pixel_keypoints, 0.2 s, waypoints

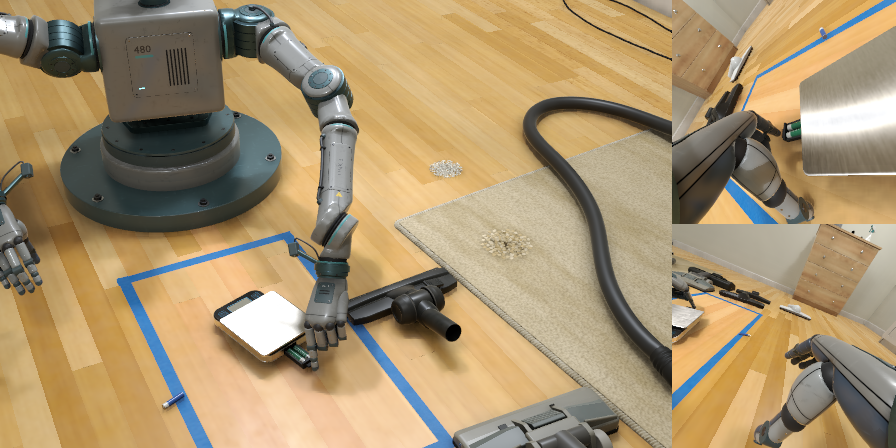R -560 86 1652, 38 81 46, 30 36 -88, 93, tips 15 -10 122, 21 103 119, 4 105 123, -13 105 119, -28 101 98. L -21 228 1664, 14 82 55, 30 -57 77, 65, tips 15 10 122, 16 -104 119, 6 -37 87, -9 -31 78, -18 -32 70. Camera 1154, 0 -82 -57

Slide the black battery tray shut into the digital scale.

R165489500 L479602502491654503478697506t500500500i500501500m500501499r500500499l500500500
